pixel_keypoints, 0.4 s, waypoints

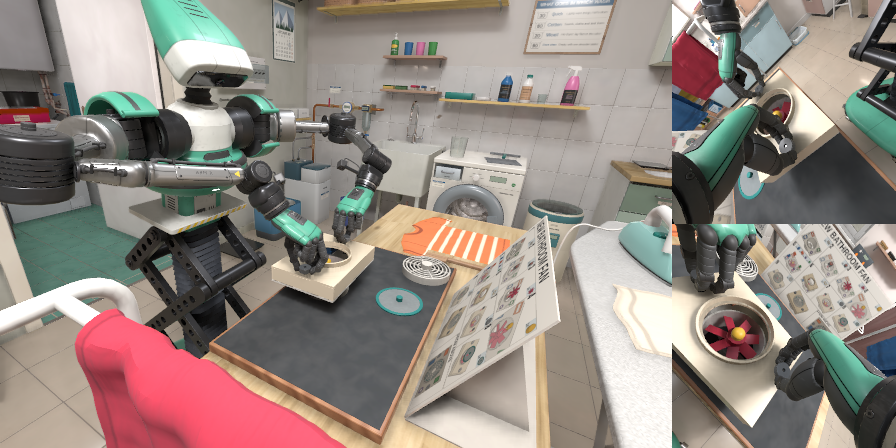R -69 93 736, -4 93 37, 98 11 -15, 17, tips 12 31 123, 24 60 124, 7 65 125, -10 43 56, -22 42 51. L 25 33 897, -6 93 37, 59 -26 77, 17, tips 18 -30 124, 24 -62 126, 5 -62 125, -10 -43 56, -22 -42 51. Base. Camera 498, 5 -92 -38

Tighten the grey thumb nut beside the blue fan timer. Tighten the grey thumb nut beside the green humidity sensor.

R469486500459559501478562499t500497500i500504500m500503500r500500500l500500501 L512453500513513504503520497t500503500i500497500m500497500r500500500l501500500 B500500500
